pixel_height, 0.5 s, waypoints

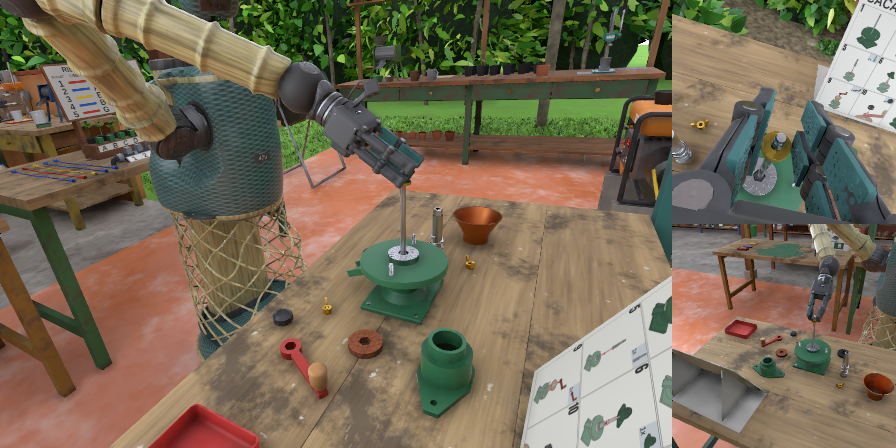R 101 190 628, 72 57 -40, -49 0 -87, 26. Base. Camera 453, -3 41 91, 100 8 0

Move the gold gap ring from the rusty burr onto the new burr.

R403207189500500500494 B500500500
